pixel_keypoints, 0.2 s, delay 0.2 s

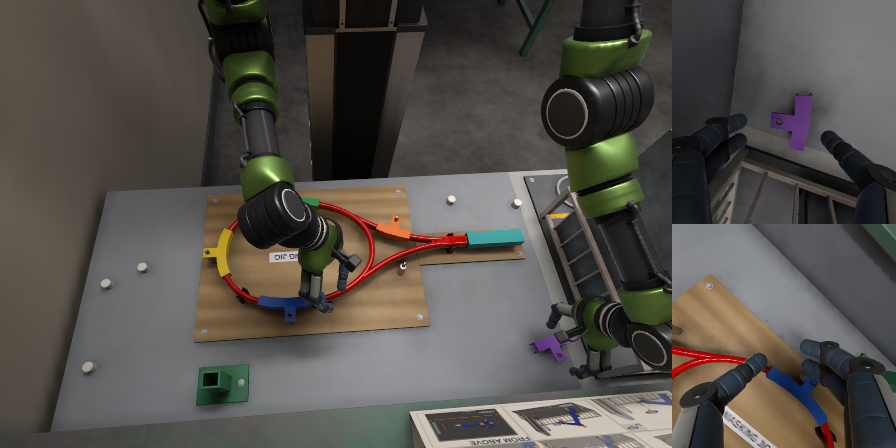R -7 128 703, 17 79 59, -61 55 -57, 34, tips 0 -26 145, 12 25 146, -12 25 147. L 456 241 757, 2 60 80, -25 -77 59, 76, tips 0 47 145, 12 -46 146, -12 -46 147. Base. Camera 825, 2 -46 -89

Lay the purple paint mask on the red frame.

R483528500t500500500i500500500m500500500 L747651548707656536730713550t500492500i500508500m500508500 B500500500
